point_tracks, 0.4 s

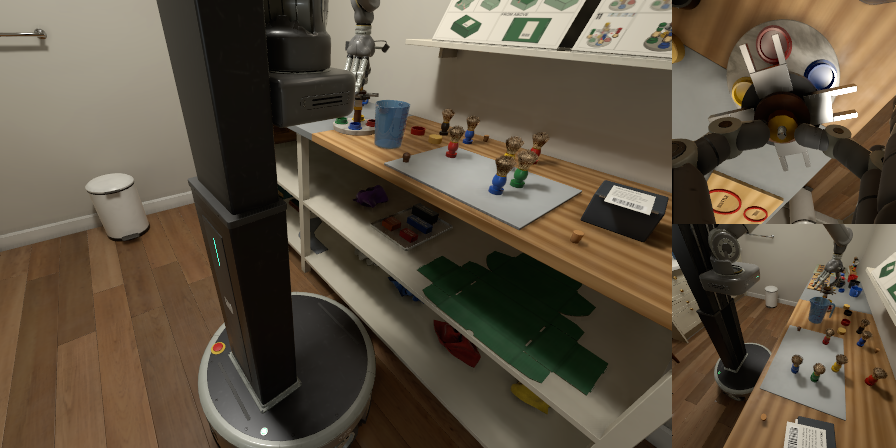R 92 -542 1214, -3 83 55, -42 49 -76, 21, tips 0 -25 158, 30 108 170, 0 20 160, -30 104 173. Base. Camera 1226, 3 -84 -55
0: (360.7, 50.8, 1.148)
1: (360.2, 84.8, 1.230)
2: (356.4, 86.3, 1.199)
3: (0.000, -0.025, 0.158)
4: (0.030, 0.108, 0.170)
5: (0.000, 0.020, 0.160)
6: (-0.030, 0.104, 0.173)
base: (0.000, 0.000, 0.000)

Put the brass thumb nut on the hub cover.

0: (360.8, 51.4, 1.150)
1: (360.7, 85.1, 1.236)
2: (356.0, 87.0, 1.196)
3: (0.000, -0.030, 0.158)
4: (0.030, 0.110, 0.168)
5: (0.000, 0.025, 0.160)
6: (-0.030, 0.108, 0.170)
